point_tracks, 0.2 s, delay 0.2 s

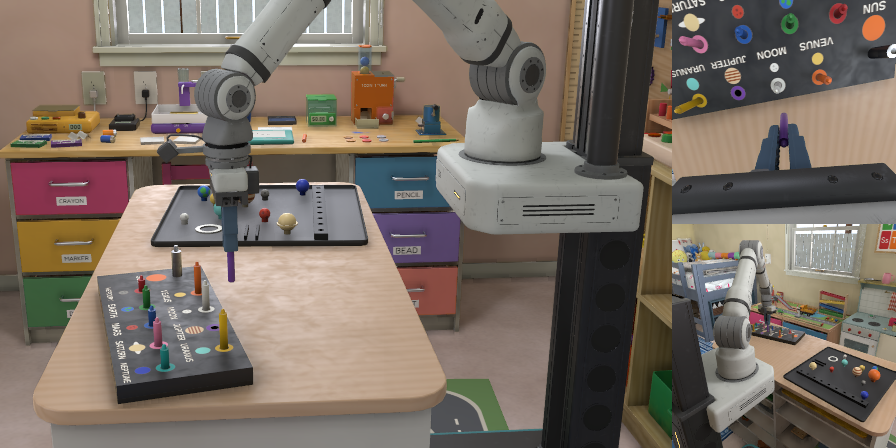R -161 27 1323, 0 95 30, -21 -30 93, 9. Base. Camera 553, 1 -95 -30
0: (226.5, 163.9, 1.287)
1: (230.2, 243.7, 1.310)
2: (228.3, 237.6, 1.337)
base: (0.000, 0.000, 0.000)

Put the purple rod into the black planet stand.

0: (210.3, 188.9, 1.222)
1: (214.0, 271.4, 1.248)
2: (212.9, 266.7, 1.267)
